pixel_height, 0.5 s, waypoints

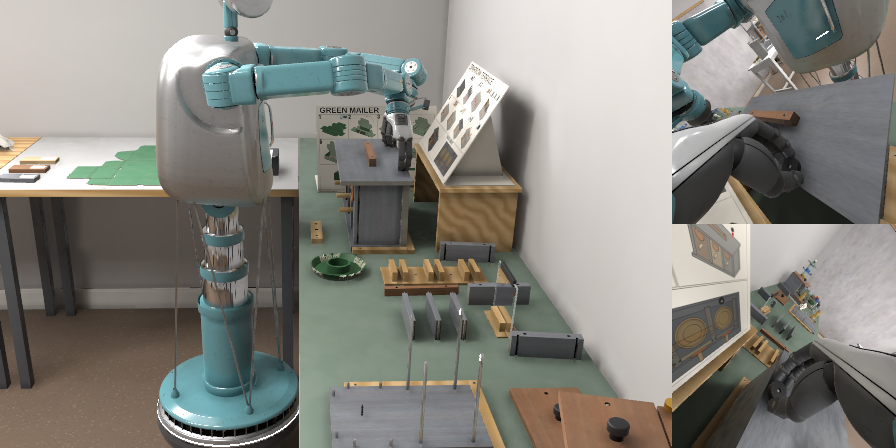R 193 563 1918, 1 100 -1, 0 -1 -100, 22, tips 13 27 125, 24 65 125, 5 64 125. L 181 562 2164, 0 100 0, 50 0 87, 21, tips 19 -28 125, 25 -64 126, 7 -65 126. Base. Camera 788, 1 36 93, 100 -2 0

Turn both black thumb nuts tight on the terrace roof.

R402163224500500501504t500499499i500503500m500504500 L392140225500500500507t499504500i499496500m500495500 B500500500
